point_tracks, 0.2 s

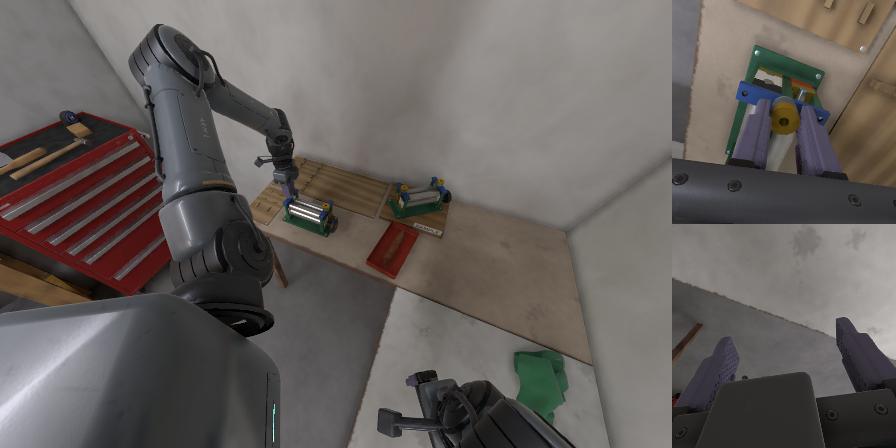R 154 335 386, 0 61 79, 15 78 -61, 94. L -184 -130 883, 0 61 79, 25 -76 59, 27. Base. Head 82 52. Camera 753, 0 -61 -79
0: (453.7, 423.9, 0.291)
1: (412.8, 377.5, 0.421)
2: (438.6, 464.7, 0.351)
10: (282.9, 165.1, 0.789)
11: (290.6, 186.1, 0.897)
12: (286.2, 194.0, 0.869)
base: (0.000, 0.000, 0.000)
head: (1.426, 0.912)

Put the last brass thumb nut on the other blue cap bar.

10: (283.2, 166.2, 0.792)
11: (289.6, 189.2, 0.893)
12: (287.7, 192.6, 0.881)
head: (1.424, 0.912)
